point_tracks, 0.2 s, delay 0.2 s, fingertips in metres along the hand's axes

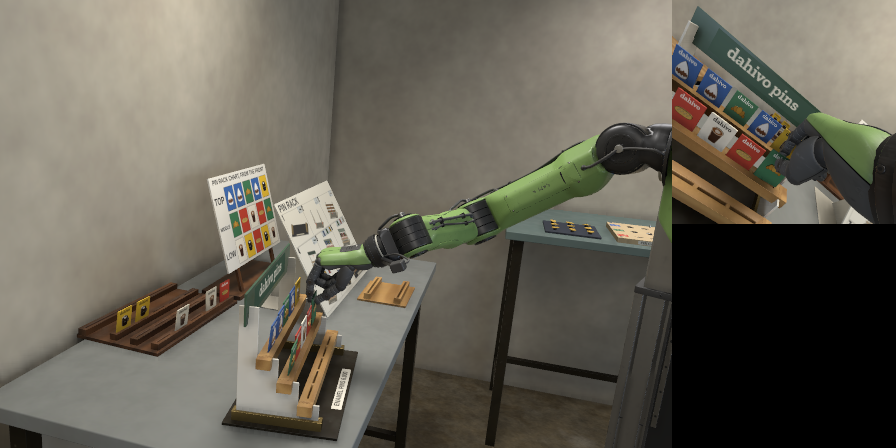R -34 147 1163, -41 85 33, -90 -44 2, 0, tips 20 48 121, 21 60 125, 5 35 76, -9 33 67. Base. Camera 552, 7 -97 -23
0: (342.7, 246.5, 1.124)
1: (322.4, 299.4, 1.163)
2: (313.4, 295.0, 1.164)
3 thumb: (0.020, 0.048, 0.121)
4 index: (0.021, 0.060, 0.125)
5 middle: (0.005, 0.035, 0.076)
6 ring: (-0.009, 0.033, 0.067)
base: (0.000, 0.000, 0.000)

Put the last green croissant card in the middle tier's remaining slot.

0: (342.5, 247.8, 1.124)
1: (322.1, 300.7, 1.163)
2: (313.1, 296.3, 1.163)
3 thumb: (0.021, 0.055, 0.118)
4 index: (0.021, 0.053, 0.123)
5 middle: (0.005, 0.034, 0.077)
6 ring: (-0.009, 0.032, 0.067)
